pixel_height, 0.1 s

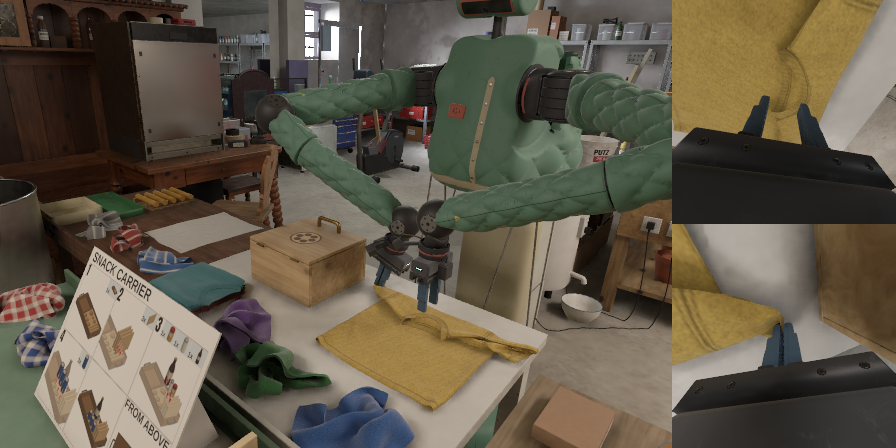R 139 594 1142, -23 95 21, -70 -31 64, 3. L 229 534 928, 0 100 0, 67 0 74, 40. Camera 616, 1 35 94, 100 -2 0

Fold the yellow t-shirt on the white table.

R379281020500500500499 L425312053500500500489
